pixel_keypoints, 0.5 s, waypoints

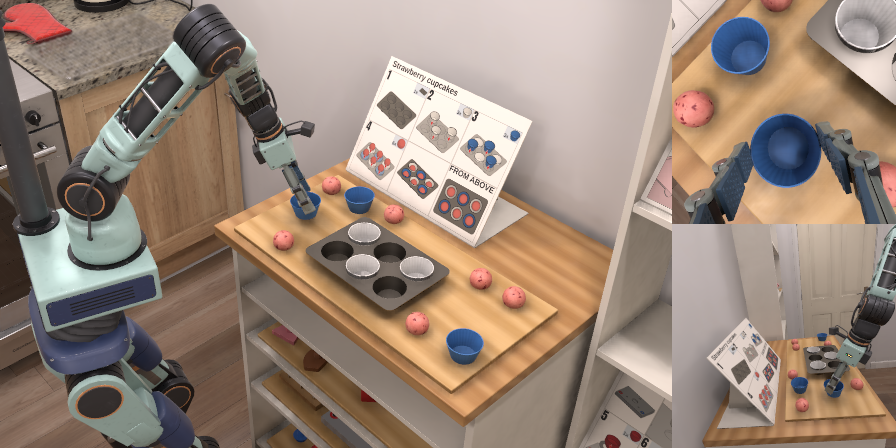R -70 -65 1912, 38 70 61, 16 60 -79, 67. Camera 1180, -1 -80 -60

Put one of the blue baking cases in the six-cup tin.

R461398451483446451483479451
